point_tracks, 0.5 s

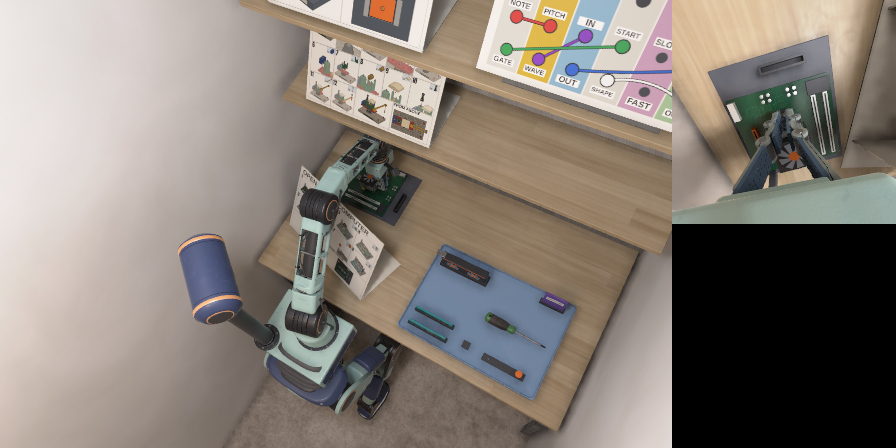R 174 -149 1973, 16 45 88, -54 78 -31, 8. Base. Camera 1800, -19 -41 -89
0: (379.2, 165.3, 1.868)
1: (383.8, 180.1, 1.977)
2: (380.0, 185.8, 1.969)
base: (0.000, 0.000, 0.000)

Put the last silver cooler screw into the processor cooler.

0: (379.0, 165.7, 1.869)
1: (383.1, 181.3, 1.978)
2: (380.3, 185.4, 1.972)
